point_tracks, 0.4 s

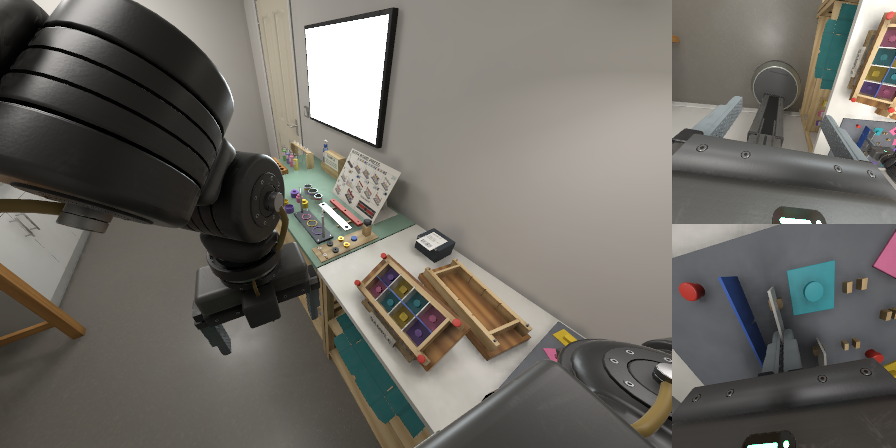R 560 456 537, 0 80 60, 85 -32 42, 2. L -90 141 312, 0 80 60, 91 -24 32, 110. Base. Camera 1586, 0 -80 -60
0: (604.9, 396.8, 0.465)
1: (566.4, 416.4, 0.533)
2: (570.3, 410.1, 0.542)
10: (250.9, 265.5, 0.240)
11: (314.4, 307.2, 0.333)
12: (220.0, 343.8, 0.291)
base: (0.000, 0.000, 0.000)

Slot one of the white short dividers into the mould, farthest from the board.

0: (610.8, 387.5, 0.453)
1: (571.1, 408.5, 0.521)
2: (574.2, 402.6, 0.530)
